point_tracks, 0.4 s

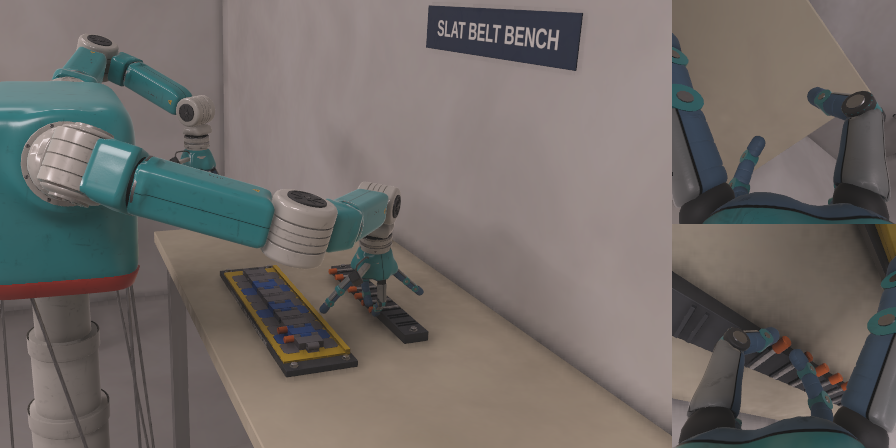R 68 153 1435, -2 89 46, -34 -44 83, 19, tips 0 -16 124, 96 0 108, 0 17 123, -97 0 108. L -330 -58 1837, -2 96 29, -93 8 -35, 62, tips 0 37 123, 97 0 108, 0 -38 123, -96 0 108. Base. Camera 586, 3 -96 -29
0: (374.1, 248.7, 1.380)
1: (375.4, 310.0, 1.419)
2: (367.4, 299.0, 1.452)
3: (0.000, -0.016, 0.124)
4: (0.096, 0.000, 0.108)
5: (0.000, 0.017, 0.123)
6: (-0.097, 0.000, 0.108)
10: (196.0, 149.6, 1.802)
11: (180.4, 200.1, 1.822)
12: (214.4, 197.6, 1.851)
13: (0.000, 0.037, 0.123)
14: (0.097, 0.000, 0.108)
15: (0.000, -0.038, 0.123)
16: (-0.096, 0.000, 0.108)
base: (0.000, 0.000, 0.000)

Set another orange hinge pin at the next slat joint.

0: (374.0, 251.3, 1.382)
1: (373.3, 309.8, 1.429)
2: (369.2, 304.1, 1.446)
3: (0.000, -0.008, 0.124)
5: (0.000, 0.008, 0.123)
10: (195.9, 149.5, 1.802)
11: (180.3, 200.1, 1.822)
12: (214.3, 197.6, 1.851)
13: (0.000, 0.038, 0.123)
14: (0.097, 0.000, 0.109)
16: (-0.097, 0.000, 0.108)
